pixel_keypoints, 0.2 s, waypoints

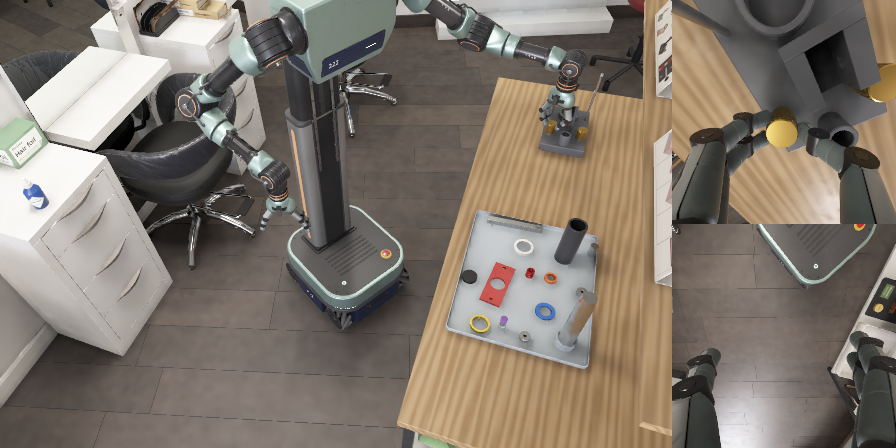R -165 8 1721, 6 64 77, 100 -1 -7, 126, tips 0 -75 146, 12 74 147, -12 74 147. L 744 -344 1809, 5 63 77, 61 59 -53, 22, tips 0 20 145, 12 -19 146, -12 -20 146. Base. Camera 2129, -6 -64 -77

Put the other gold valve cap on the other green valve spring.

R444465500t500500500i500500500m500500500 L724307500716353501712346499t500488496i500511497m500510496 B500500500
